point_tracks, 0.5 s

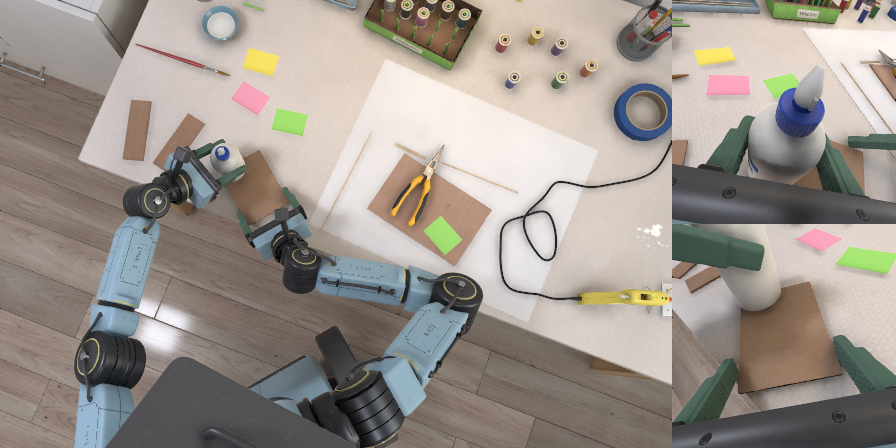R -151 -38 1546, -41 -61 68, 87 -49 8, 99. L -219 -135 1498, 66 -45 61, 64 76 -12, 60. Camera 1539, 0 -16 -99
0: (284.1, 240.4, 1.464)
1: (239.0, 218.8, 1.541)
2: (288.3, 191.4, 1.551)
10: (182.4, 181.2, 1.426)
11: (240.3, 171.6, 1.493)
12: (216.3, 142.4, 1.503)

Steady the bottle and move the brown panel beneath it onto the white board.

0: (313.5, 247.8, 1.447)
1: (267.9, 224.5, 1.525)
2: (315.4, 198.4, 1.534)
10: (182.8, 181.5, 1.429)
11: (240.1, 171.3, 1.497)
12: (217.2, 143.5, 1.506)
